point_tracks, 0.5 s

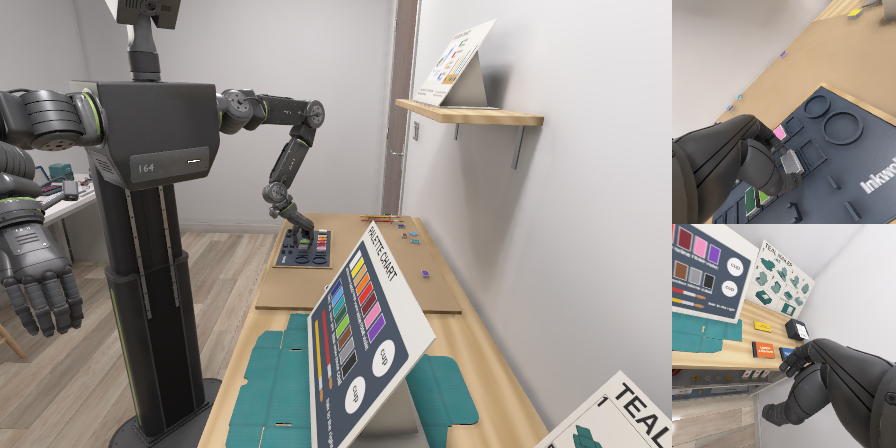R -349 113 477, -3 93 36, 78 25 -58, 47, tips 13 9 104, 18 69 105, 3 69 105, -11 69 102, -23 71 92. L -109 71 1275, -3 93 35, -100 -3 0, 16, tips 13 -18 105, 12 -56 105, 5 -38 53, -9 -35 47, -18 -35 43. Base. Camera 563, 3 -93 -36
0: (36.9, 223.7, 0.434)
1: (52.0, 301.9, 0.497)
2: (70.6, 322.0, 0.458)
3: (0.013, 0.009, 0.104)
4: (0.018, 0.069, 0.105)
5: (0.003, 0.069, 0.105)
6: (-0.011, 0.069, 0.102)
7: (-0.023, 0.071, 0.092)
10: (303.0, 210.5, 1.232)
11: (297.7, 243.7, 1.275)
12: (308.1, 244.1, 1.275)
13: (0.013, -0.018, 0.105)
14: (0.012, -0.056, 0.105)
15: (0.005, -0.038, 0.053)
16: (-0.009, -0.035, 0.047)
17: (-0.018, -0.035, 0.043)
base: (0.000, 0.000, 0.000)

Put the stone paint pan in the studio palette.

0: (36.4, 223.8, 0.434)
1: (51.6, 301.9, 0.496)
2: (70.1, 322.0, 0.458)
3: (0.012, 0.010, 0.104)
6: (-0.010, 0.069, 0.102)
7: (-0.023, 0.070, 0.091)
10: (304.0, 212.7, 1.235)
11: (300.9, 245.9, 1.277)
12: (306.9, 246.1, 1.277)
13: (0.014, -0.033, 0.102)
14: (0.014, -0.042, 0.102)
15: (0.005, -0.037, 0.054)
16: (-0.009, -0.036, 0.046)
